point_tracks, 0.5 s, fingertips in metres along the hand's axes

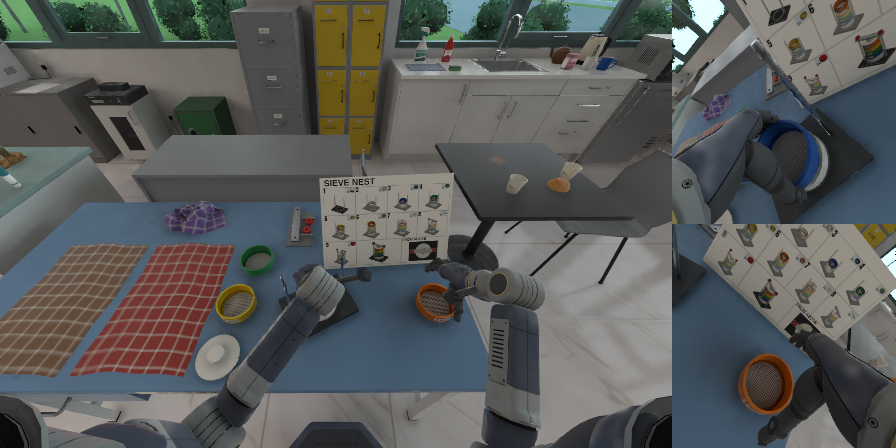R 290 190 675, 0 71 71, -21 -69 69, 96, tips 15 -28 114, 21 121 114, 4 122 115, -13 123 112, -29 119 91. L -49 187 672, 0 71 71, 30 67 -67, 96, tips 15 12 122, 21 -108 122, 4 -105 126, -13 -103 122, -28 -102 103. Base. Head 0 45. Camera 1494, 0 -71 -71
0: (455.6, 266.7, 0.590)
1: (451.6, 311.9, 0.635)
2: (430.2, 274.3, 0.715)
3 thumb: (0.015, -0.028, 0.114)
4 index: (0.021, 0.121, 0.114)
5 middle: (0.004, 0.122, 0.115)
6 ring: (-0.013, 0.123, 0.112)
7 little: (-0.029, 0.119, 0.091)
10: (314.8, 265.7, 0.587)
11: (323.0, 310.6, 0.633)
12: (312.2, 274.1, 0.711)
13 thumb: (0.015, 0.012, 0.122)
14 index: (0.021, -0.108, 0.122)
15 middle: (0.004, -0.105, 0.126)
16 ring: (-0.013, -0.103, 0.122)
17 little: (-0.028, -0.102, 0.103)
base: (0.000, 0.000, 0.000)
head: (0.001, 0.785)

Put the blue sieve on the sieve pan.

3 thumb: (0.015, -0.027, 0.114)
4 index: (0.021, 0.121, 0.115)
7 little: (-0.029, 0.118, 0.091)
10: (315.3, 268.1, 0.594)
11: (323.0, 311.0, 0.643)
12: (312.9, 277.1, 0.716)
13 thumb: (0.015, 0.001, 0.124)
14 index: (0.020, -0.098, 0.125)
15 middle: (0.005, -0.094, 0.126)
17 little: (-0.028, -0.102, 0.104)
head: (0.003, 0.785)
